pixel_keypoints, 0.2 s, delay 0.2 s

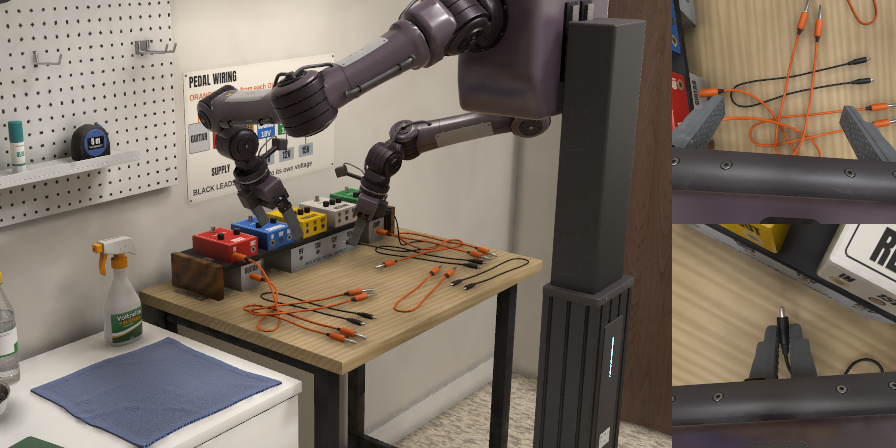R 44 36 2290, -33 89 31, 15 -28 95, 10. L -115 3 1953, 36 77 53, 62 22 -75, 110. Base. Camera 741, 1 -96 -28

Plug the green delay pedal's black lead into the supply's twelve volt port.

R524464496507529507512527501 L419432500 B500500500
